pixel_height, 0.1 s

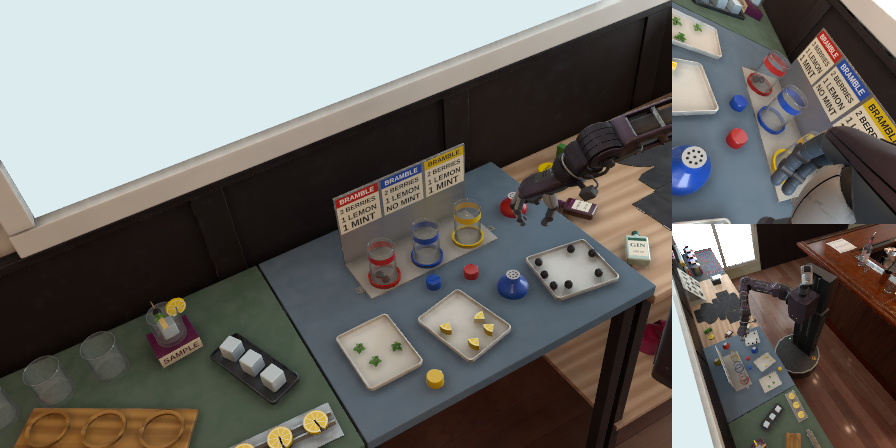R 263 847 947, -1 100 1, -94 -1 35, 26, tips 13 20 104, 20 59 106, 6 59 106, -8 34 56, -18 33 50. Base. Camera 966, -9 64 76, 99 14 0

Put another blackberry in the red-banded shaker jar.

R560227103499493499500t500500500m500500500r500500500l500500500 B500500500
